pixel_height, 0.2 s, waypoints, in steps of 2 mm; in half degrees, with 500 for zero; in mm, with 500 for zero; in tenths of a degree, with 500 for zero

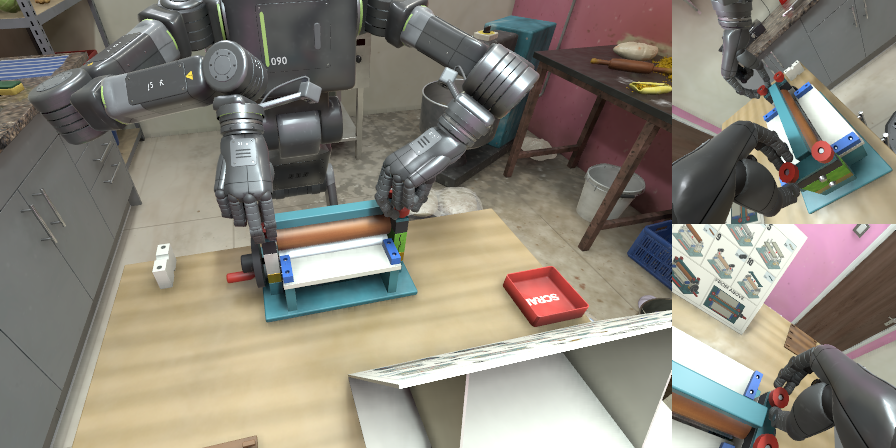R -113 371 438, 0 100 0, 13 0 -99, 21, tips 15 28 124, 24 64 125, 7 64 125, -10 40 66, -21 39 59. L 105 371 484, 0 100 0, 97 0 23, 24, tips 15 -28 125, 24 -68 125, 6 -64 126, -10 -41 66, -21 -39 60. Base. Camera 1429, -1 64 76, 100 1 0

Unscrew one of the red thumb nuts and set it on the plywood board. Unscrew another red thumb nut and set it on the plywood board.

R264225529500488500483t502512497i499496498m499495498r500500498l500500498 L403205529500487500495t501495498i499503499m500503499r500500500l500500500 B500500500
